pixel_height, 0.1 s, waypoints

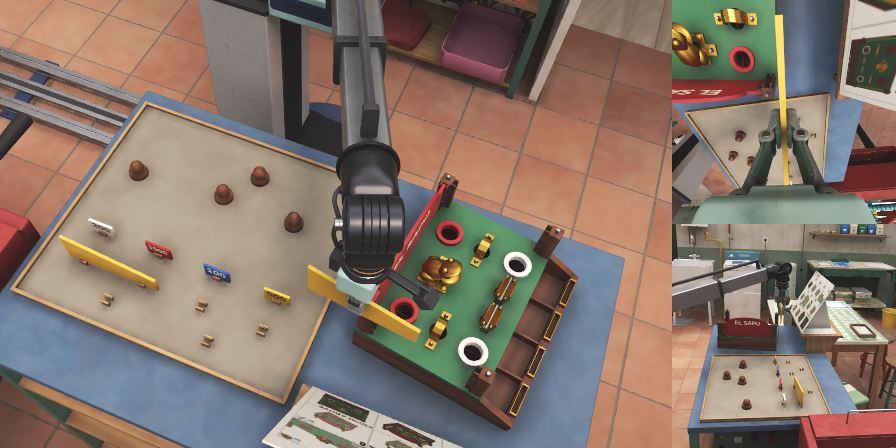R 70 922 407, -1 100 0, -47 0 -88, 5. Base. Camera 1147, 3 86 50, 100 -4 0

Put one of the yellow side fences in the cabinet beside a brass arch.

R422320217500501500495 B500500500
